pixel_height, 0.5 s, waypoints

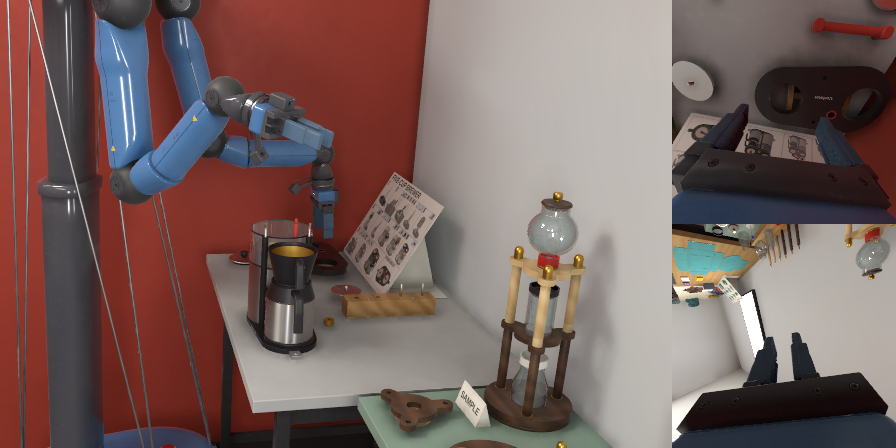R -11 235 1344, 82 21 -54, 55 0 83, 23. L 6 644 2183, 9 100 1, -27 1 96, 94. Base. Camera 781, 2 28 96, 100 -7 0

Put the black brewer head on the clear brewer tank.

R319138546500500500500 L315244061498488510500 B500500500
